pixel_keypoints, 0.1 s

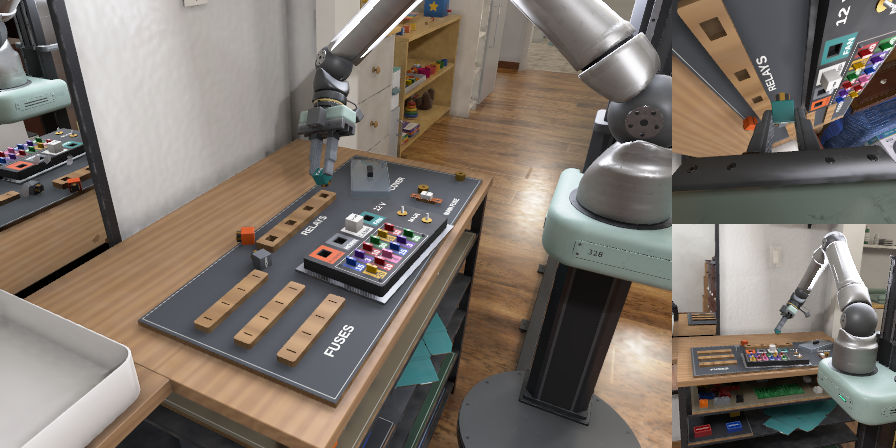R -29 -107 1009, -11 98 -16, 81 0 -59, 24. Base. Camera 521, 0 -87 -49

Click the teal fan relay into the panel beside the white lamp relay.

R517337487501422473509422488 B500500500
